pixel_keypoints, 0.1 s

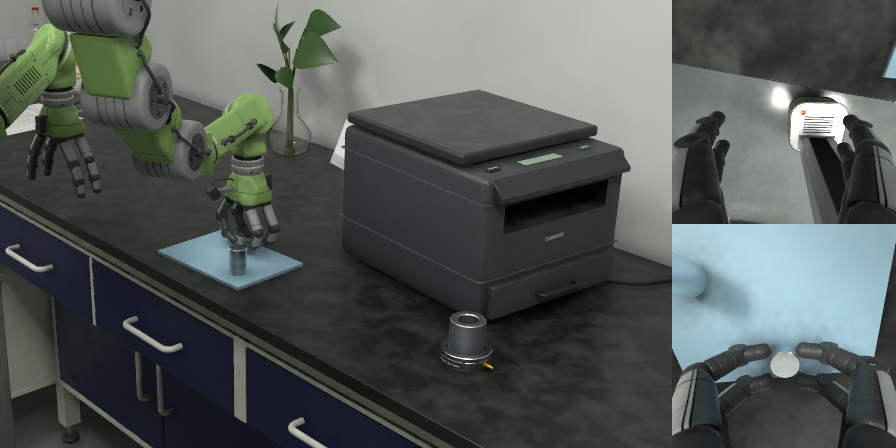R -169 41 2094, -3 93 36, -66 -29 69, 24, tips 18 -20 130, 18 20 131, -18 20 131, -18 -20 131. L -520 -84 2095, -2 93 36, 78 24 -58, 126, tips 18 74 147, 18 -74 147, -18 -74 147, -18 74 147. Base. Camera 1630, 2 -93 -36

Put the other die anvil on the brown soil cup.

R411442500417535501405526499t500503500i500497500m500497500r500503500 B500500500
